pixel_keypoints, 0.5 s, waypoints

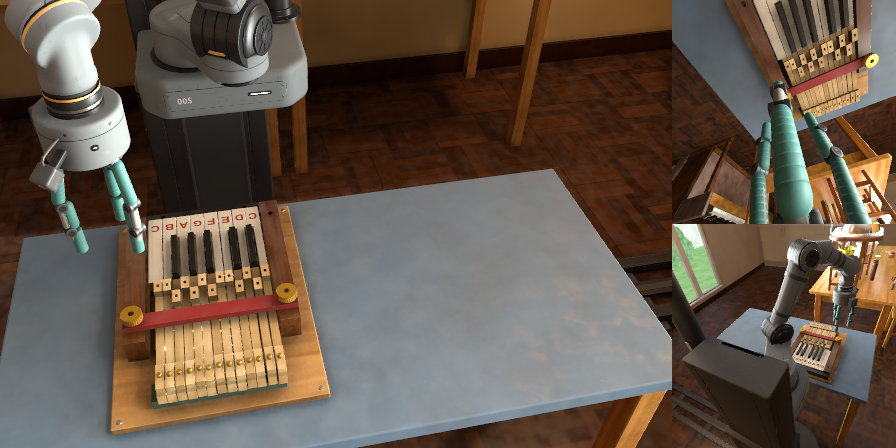R -299 11 927, 0 75 66, 86 -33 38, 70. Base. Camera 840, 0 -74 -67

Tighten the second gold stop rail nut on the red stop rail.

R256397498243522499309488499 B500500500
